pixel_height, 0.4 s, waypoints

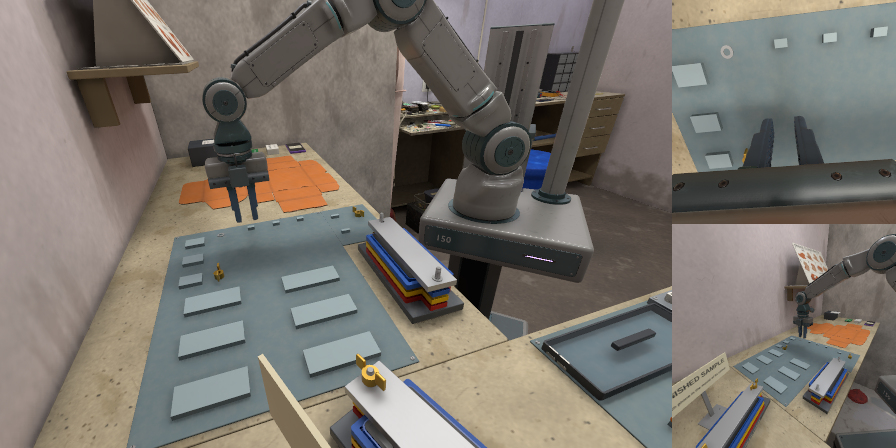R -197 293 603, 0 100 0, 96 0 30, 22. Base. Camera 371, -2 47 88, 100 4 0

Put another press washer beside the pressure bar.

R219219043500498500500 B500500500
